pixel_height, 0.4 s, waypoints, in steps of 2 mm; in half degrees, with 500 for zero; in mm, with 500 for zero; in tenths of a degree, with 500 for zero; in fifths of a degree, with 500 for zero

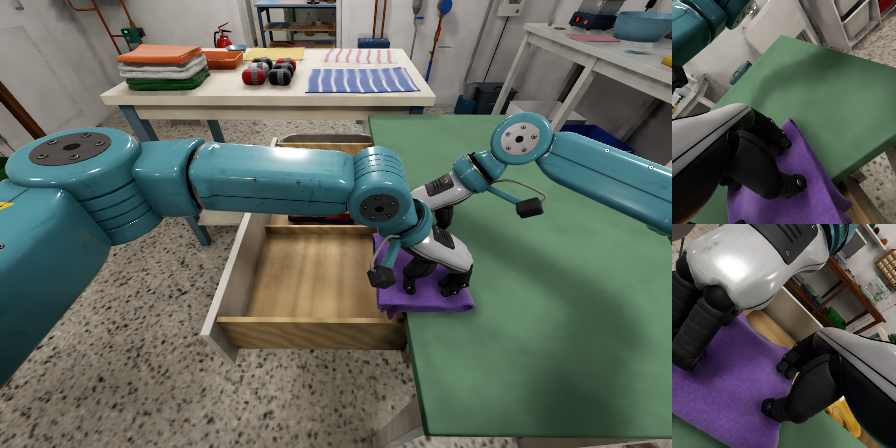R 150 369 321, 0 100 1, -100 0 4, 40, tips 15 19 124, 21 74 125, 4 75 125. L 150 370 215, 0 100 0, -100 0 -3, 40, tips 15 -19 124, 21 -74 126, 4 -74 125. Base. Head 0 46. Camera 1218, 0 72 70, 100 0 0

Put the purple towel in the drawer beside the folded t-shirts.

R415233431499500500518t500489500i499512500m500512500 L429282430500500500518t501512499i501489499m501489499 B500500500 E499500
